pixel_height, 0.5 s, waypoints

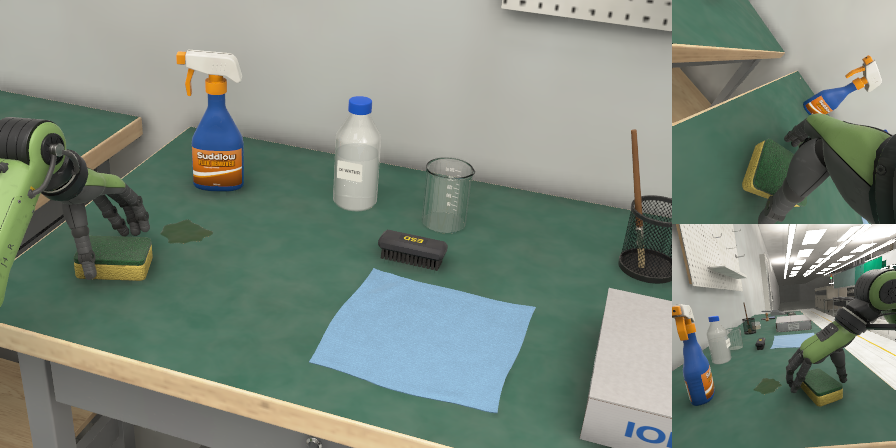R -284 645 1059, 26 96 -6, 22 0 98, 96, tips 15 -12 123, 21 106 124, 4 106 125, -13 107 122. Camera 674, 2 49 87, 100 -4 0

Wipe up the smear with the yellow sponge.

R109247029500500500469t500521501i500479501m500479500r500478500
